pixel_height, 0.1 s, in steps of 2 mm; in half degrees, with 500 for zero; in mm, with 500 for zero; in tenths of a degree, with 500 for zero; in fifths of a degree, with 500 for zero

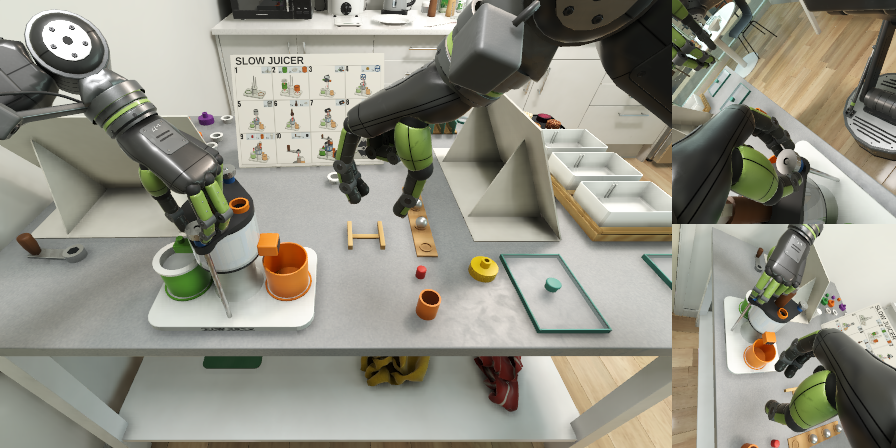R 45 208 279, 1 100 0, -82 1 57, 35, tips 15 22 125, 24 72 126, 7 72 125, -10 40 66, -22 39 60. L -184 293 325, 0 100 0, -93 0 36, 24, tips 16 -26 125, 24 -66 125, 6 -65 126, -10 -42 57, -22 -41 53. Base. Head 0 41. Camera 1337, 0 66 75, 100 0 0

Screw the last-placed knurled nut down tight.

R378195564500500500501t500500500i500500500m500500500r500500500l500500500 L195226522500491500506t500503500i500496500m500496500r500500500l500500500 B500500500 E500500
